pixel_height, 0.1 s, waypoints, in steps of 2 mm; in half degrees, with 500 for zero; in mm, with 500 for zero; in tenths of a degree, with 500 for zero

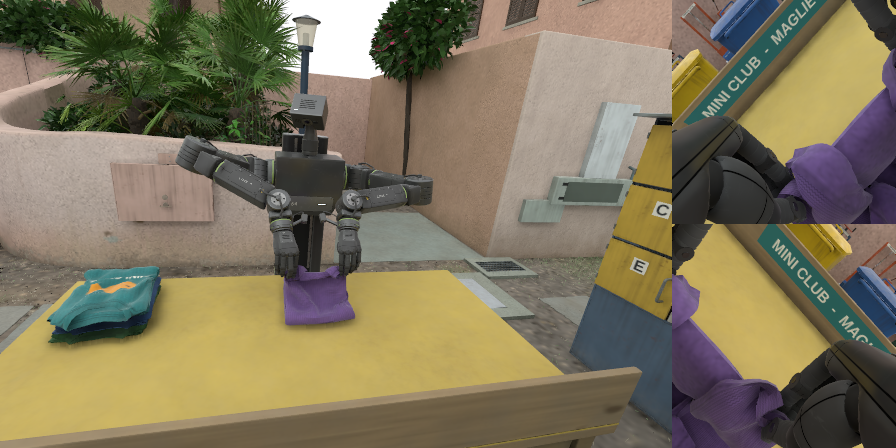R -94 429 808, 3 100 -7, 38 -7 -92, 1, tips 13 32 104, 18 45 106, 4 46 106, -10 38 103, -23 40 92. L 50 427 841, 0 100 -7, -4 7 100, 2, tips 12 -31 105, 16 -46 106, 3 -45 107, -11 -38 103, -24 -40 92. Base. Camera 1329, 2 32 95, 100 -7 0

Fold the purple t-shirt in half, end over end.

R290273449500500500499t505536479i497476488m500487493r500500500l500501500 L342270451500500500498t505469484i500518491m501513493r500499500l500499500 B499500500
